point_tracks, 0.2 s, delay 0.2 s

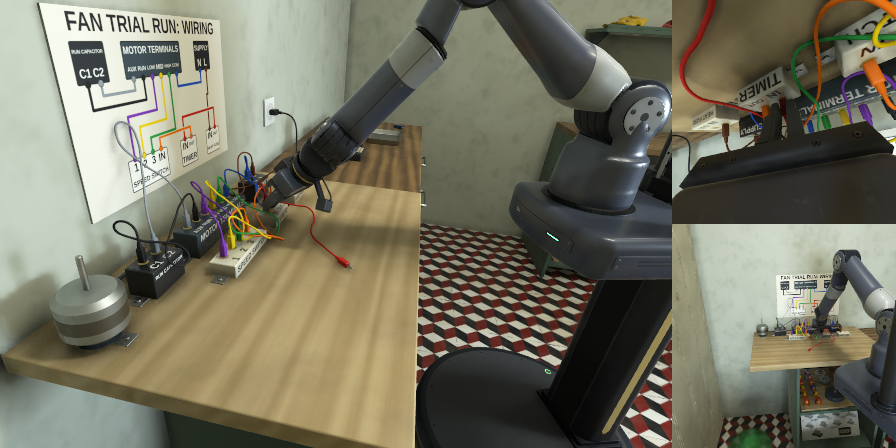R -144 -45 836, -64 47 61, -50 36 -79, 10. Base. Camera 388, 6 -89 -44
0: (301.1, 172.4, 0.763)
1: (273.3, 200.3, 0.848)
2: (264.7, 204.6, 0.825)
base: (0.000, 0.000, 0.000)

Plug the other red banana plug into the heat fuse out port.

0: (301.0, 172.4, 0.763)
1: (275.3, 199.2, 0.854)
2: (262.4, 205.7, 0.819)
